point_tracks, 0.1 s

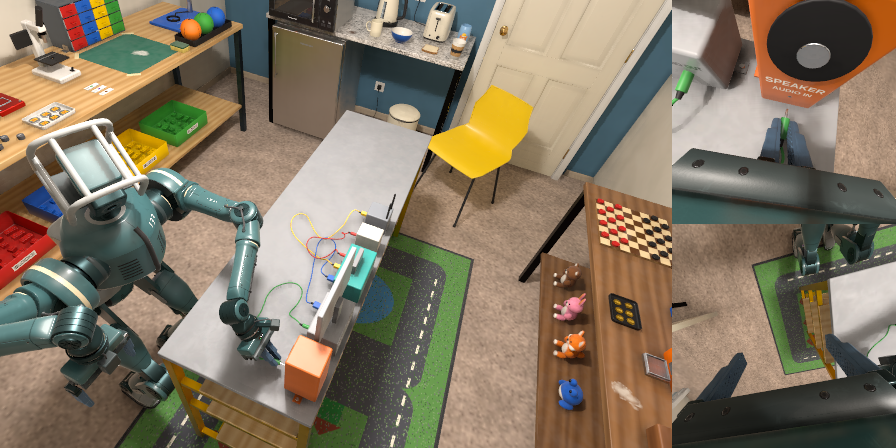R -491 328 862, -11 69 72, 38 -64 67, 110. L -176 389 1143, 44 76 47, -37 63 -68, 11. Base. Camera 1160, 11 -69 -72
0: (90.4, 348.9, 0.776)
1: (84.8, 402.6, 0.818)
2: (130.3, 348.8, 0.905)
10: (251.3, 331.8, 1.086)
11: (271.3, 362.9, 1.132)
12: (276.3, 353.7, 1.153)
base: (0.000, 0.000, 0.000)

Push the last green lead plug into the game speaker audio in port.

0: (90.3, 348.9, 0.775)
1: (84.8, 402.5, 0.818)
2: (130.3, 348.7, 0.905)
10: (252.5, 333.1, 1.087)
11: (273.4, 362.5, 1.137)
12: (276.7, 356.5, 1.150)
